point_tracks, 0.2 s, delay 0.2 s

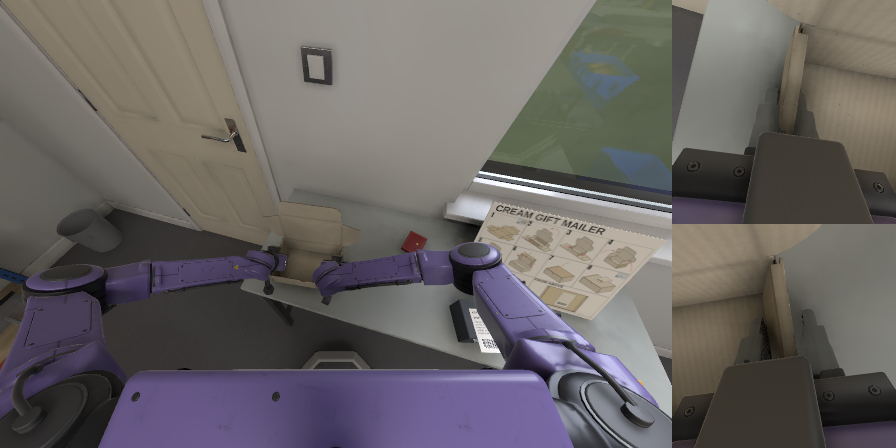R 15 144 799, 15 -1 99, 98 10 -15, 35. L -200 120 826, 8 2 100, 98 16 -8, 13. Base. Head 0 55. Camera 769, 0 -57 -82
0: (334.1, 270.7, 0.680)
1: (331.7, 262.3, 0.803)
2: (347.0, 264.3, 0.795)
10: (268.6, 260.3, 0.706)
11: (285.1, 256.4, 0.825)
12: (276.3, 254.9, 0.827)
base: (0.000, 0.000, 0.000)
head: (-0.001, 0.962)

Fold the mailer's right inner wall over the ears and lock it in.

0: (334.4, 270.8, 0.682)
1: (335.9, 263.0, 0.803)
2: (343.7, 264.0, 0.799)
10: (269.0, 261.0, 0.709)
11: (284.5, 256.4, 0.827)
12: (276.9, 255.0, 0.829)
